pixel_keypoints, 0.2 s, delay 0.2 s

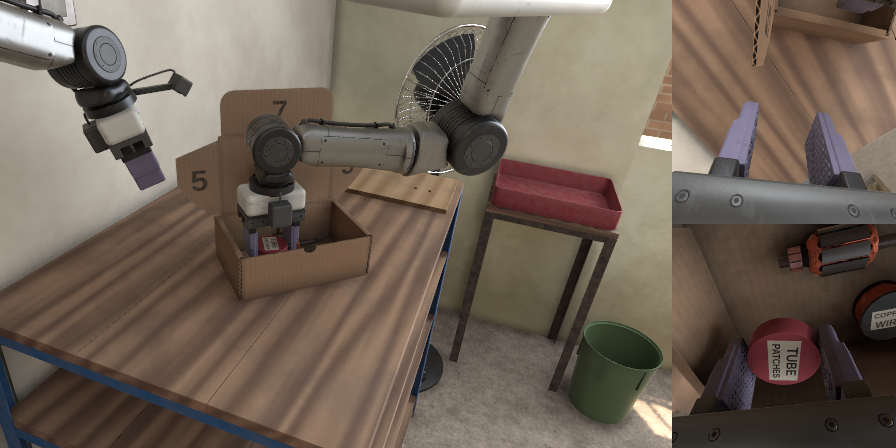R -107 34 815, -8 88 47, 89 -15 43, 54. L -281 -79 744, 23 77 59, 44 46 -77, 43. Base. Camera 1329, 8 -88 -47

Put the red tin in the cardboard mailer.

R435465526414567526453557522 L271308500 B500500500
